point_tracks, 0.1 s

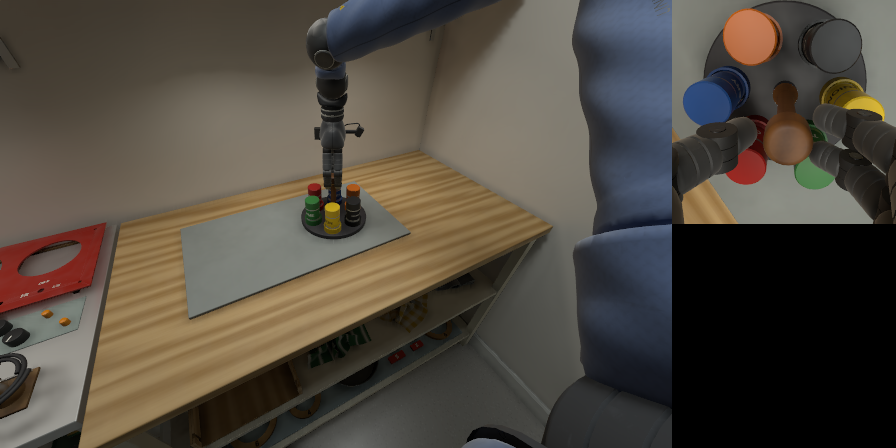R -9 -141 808, 0 77 63, -1 63 -77, 40, tips 0 -32 177, 15 30 178, -15 30 178. Base. Camera 1434, 0 -77 -64
0: (331.7, 138.5, 0.731)
1: (332.2, 172.1, 0.831)
2: (331.9, 181.8, 0.785)
3: (0.000, -0.032, 0.177)
4: (0.015, 0.030, 0.178)
5: (-0.015, 0.030, 0.178)
base: (0.000, 0.000, 0.000)

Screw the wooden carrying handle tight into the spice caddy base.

0: (331.4, 138.4, 0.731)
1: (327.6, 172.5, 0.827)
2: (335.8, 181.2, 0.786)
